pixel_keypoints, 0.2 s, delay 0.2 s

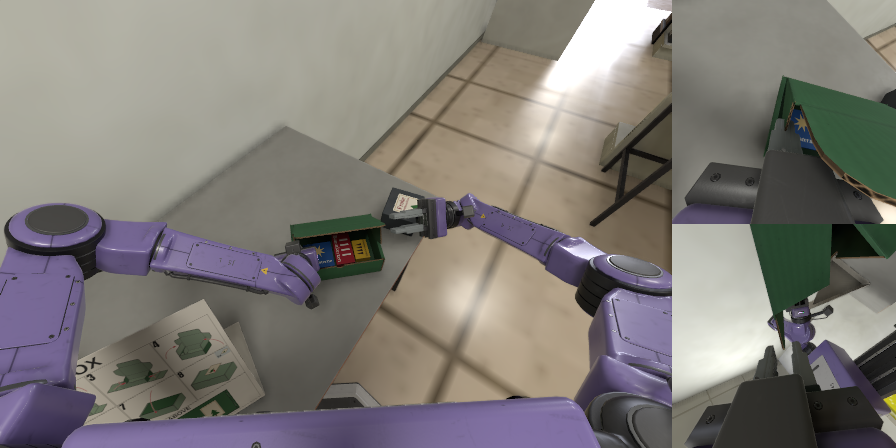R 145 -2 656, -95 15 -26, 11 98 15, 24. L -100 72 715, -12 -15 98, 97 -21 8, 2. Base. Head -3 54. Camera 749, 0 -58 -81

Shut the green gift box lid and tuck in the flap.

R588488493544486489545513491 L460560501464539500458541501 B500500500 E501500
